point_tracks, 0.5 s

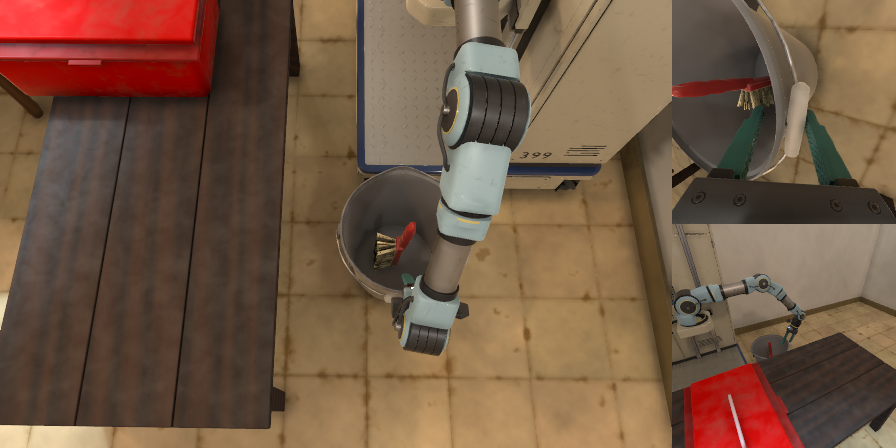R 147 141 1107, 1 -14 99, -1 99 14, 48. Camera 1325, -1 -34 -94
0: (412.8, 307.7, 0.988)
1: (405.5, 274.6, 1.102)
2: (404.6, 306.1, 1.112)

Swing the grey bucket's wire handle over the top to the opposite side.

0: (415.2, 303.1, 0.951)
1: (407.4, 269.4, 1.065)
2: (406.4, 302.1, 1.075)
